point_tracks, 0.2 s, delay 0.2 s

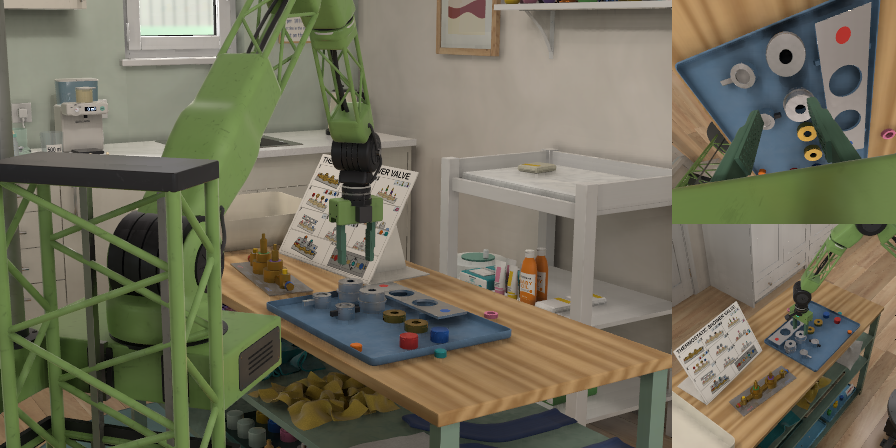R 44 80 2180, 0 98 20, 89 -9 45, 58. Base. Camera 628, 0 -98 -20
0: (355.1, 205.7, 2.155)
1: (339.1, 261.3, 2.162)
2: (370.2, 257.4, 2.197)
base: (0.000, 0.000, 0.000)

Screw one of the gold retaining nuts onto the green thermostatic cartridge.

0: (386.3, 227.0, 2.085)
1: (372.2, 285.3, 2.085)
2: (399.0, 279.1, 2.134)
